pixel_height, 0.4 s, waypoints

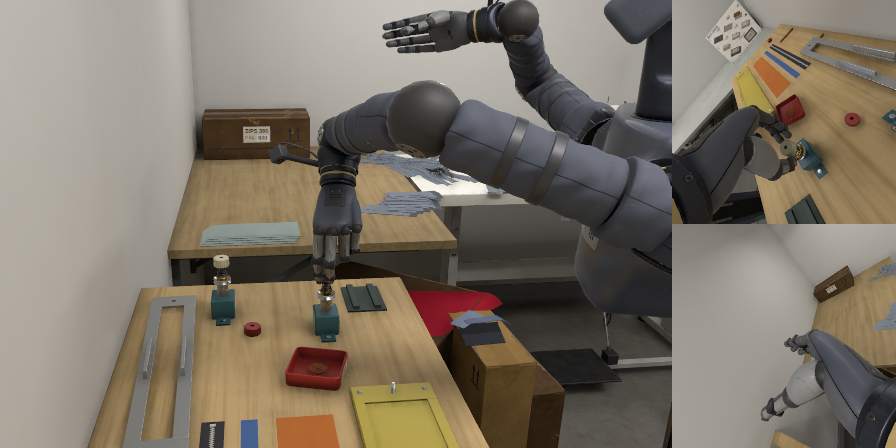R 117 84 1348, -96 17 -20, -20 4 98, 96, tips 15 -12 123, 21 106 124, 4 106 125, -13 107 122, -28 104 102. L -12 439 1022, 0 100 0, 5 0 100, 28, tips 15 -25 124, 24 -69 126, 6 -69 125, -10 -40 66, -22 -39 60. Base. Camera 545, 0 33 94, 100 -1 0

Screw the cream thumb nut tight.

R397029462 L325269107500500500493t500495500i500506500m500505500r500500500l500500500 B500500500
